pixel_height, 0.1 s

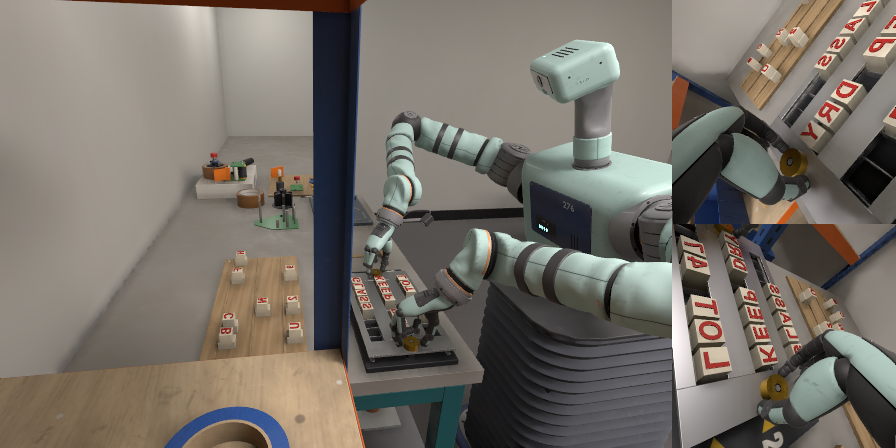R 104 434 785, 0 100 0, -71 0 -71, 19, tips 13 17 104, 12 61 105, 6 36 59. L 142 435 536, 0 100 0, 100 0 0, 18, tips 13 -18 104, 12 -62 105, 6 -37 54. Base. Camera 470, 1 37 93, 100 -2 0

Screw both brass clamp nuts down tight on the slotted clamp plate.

R375270036500497500495t499505500i500496500m499500503 L411340036500496500497t500497501i501503501m499500508 B500500500
